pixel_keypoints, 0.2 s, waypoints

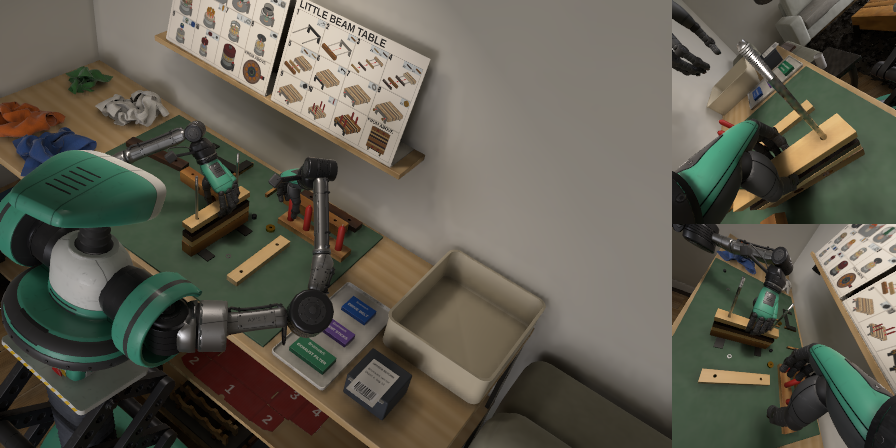R -120 -47 1729, -14 73 67, -43 -65 62, 52, tips 15 13 124, 21 80 125, 4 80 125, -13 81 122, -27 83 110. L -335 -46 1907, -14 73 67, -76 -51 40, 33, tips 16 -23 124, 22 -70 125, 4 -71 125, -12 -70 122, -28 -68 109. Base. Camera 2232, 14 -73 -67

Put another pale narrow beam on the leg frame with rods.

R456416500459487499446457502t500501500i500500500r500500500l500500500 L381430505376475504385485507t501476493i499513497m500507498r500504499l500500500 B500500500
